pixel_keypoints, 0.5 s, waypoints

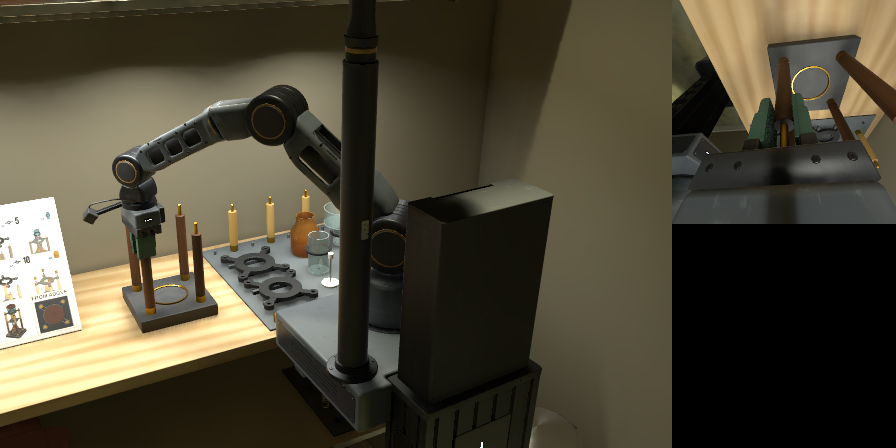R -411 54 1541, -2 91 41, -56 -35 75, 21. Base. Camera 880, 2 -91 -41

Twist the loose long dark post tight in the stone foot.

R304459500304540502316531499 B500500500
